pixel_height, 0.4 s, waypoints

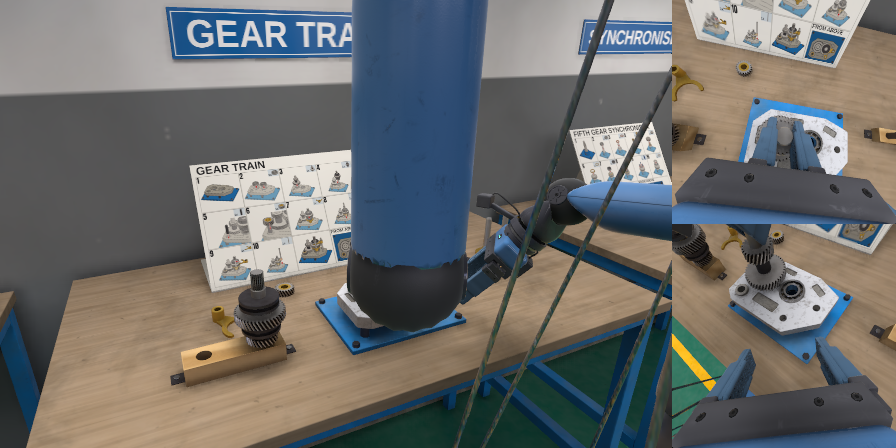R 232 386 715, -60 76 23, 36 0 93, 85. L 57 342 768, -24 80 55, 92 0 40, 21. Base. Camera 493, 0 35 94, 100 1 0

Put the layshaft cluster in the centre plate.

R464282106 L367250150501500500516 B500500500
